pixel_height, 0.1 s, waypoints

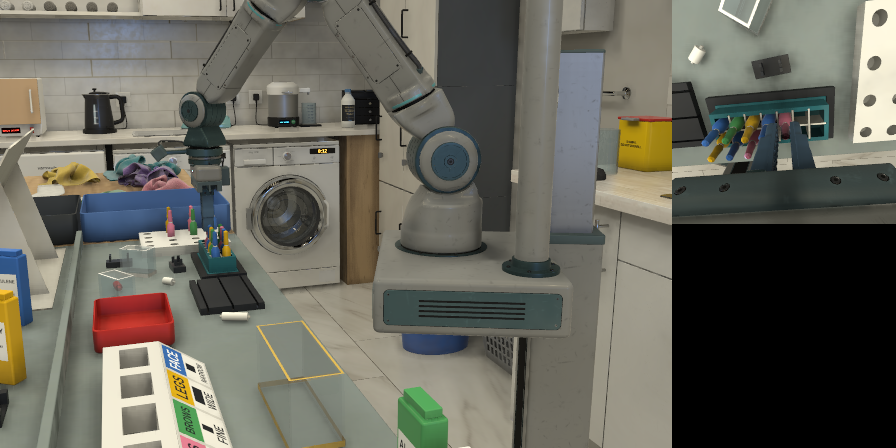R -255 296 1365, 0 100 0, -30 0 95, 12. Base. Camera 381, 0 21 98, 100 1 0

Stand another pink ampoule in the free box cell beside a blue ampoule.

R207223084501500499500 B500500500
